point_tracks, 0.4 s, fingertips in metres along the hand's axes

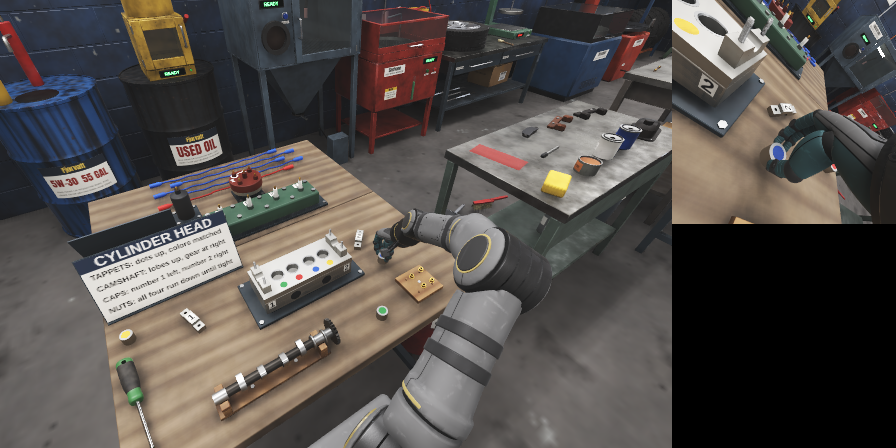R 132 85 907, 0 76 65, -39 -60 70, 20, tips 13 23 104, 21 56 105, 6 56 105. Base. Camera 697, 0 -76 -65
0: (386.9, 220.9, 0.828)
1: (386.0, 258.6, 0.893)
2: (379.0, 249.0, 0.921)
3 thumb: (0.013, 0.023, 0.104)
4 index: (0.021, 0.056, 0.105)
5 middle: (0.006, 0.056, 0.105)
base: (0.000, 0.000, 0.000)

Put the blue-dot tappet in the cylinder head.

0: (373.4, 194.1, 0.762)
1: (372.3, 235.0, 0.832)
2: (367.6, 229.3, 0.848)
3 thumb: (0.016, 0.049, 0.094)
4 index: (0.018, 0.041, 0.100)
5 middle: (0.005, 0.042, 0.099)
